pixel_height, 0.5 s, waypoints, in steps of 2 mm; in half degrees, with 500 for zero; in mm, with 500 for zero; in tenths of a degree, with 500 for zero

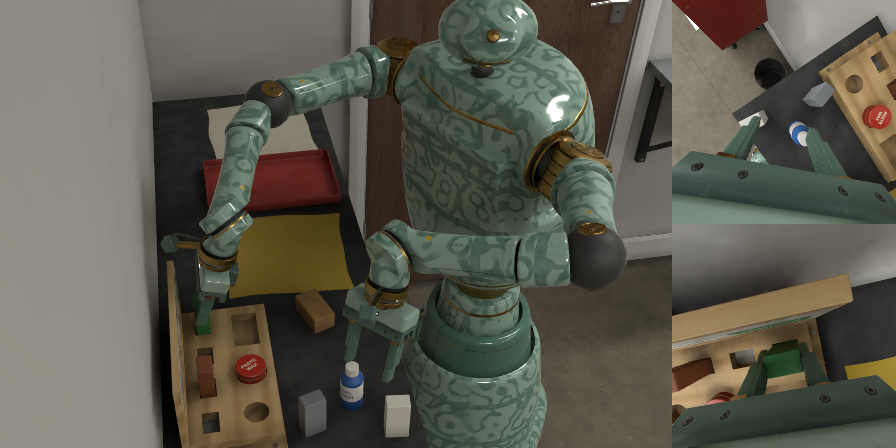R -247 1131 1158, -30 95 -5, -18 -1 98, 40. L 57 1063 964, -17 95 -24, -80 1 59, 64. Base. Camera 2047, 0 63 78, 100 0 0

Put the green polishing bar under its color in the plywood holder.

R200311455500500500514 L370363492500497500500 B500500500
